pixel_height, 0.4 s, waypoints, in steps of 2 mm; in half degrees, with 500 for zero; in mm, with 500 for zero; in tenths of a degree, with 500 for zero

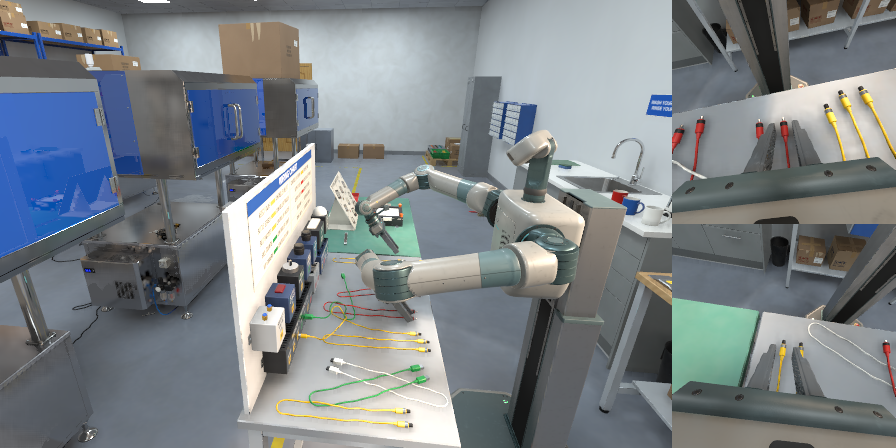R 290 734 1610, 62 78 -7, -12 0 -99, 30. L 268 782 1136, 60 79 -12, -19 0 -98, 30. Base. Camera 1623, 0 35 94, 100 0 0

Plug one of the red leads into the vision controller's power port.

R395248445 L408314419500500500470 B500500500
